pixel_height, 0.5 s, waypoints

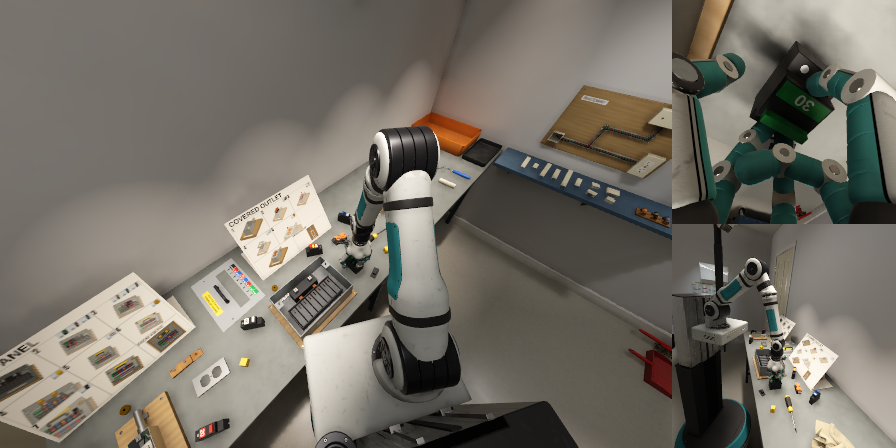R 92 852 498, 0 100 0, 91 0 42, 49, tips 0 -61 147, 41 -13 148, -12 -17 93, -9 12 150, -15 -4 150. Base. Camera 921, 0 77 64, 100 0 0

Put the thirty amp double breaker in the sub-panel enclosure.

R357249149500463500485t500500500i488504497m500500500r505496498l506501498 B500500500
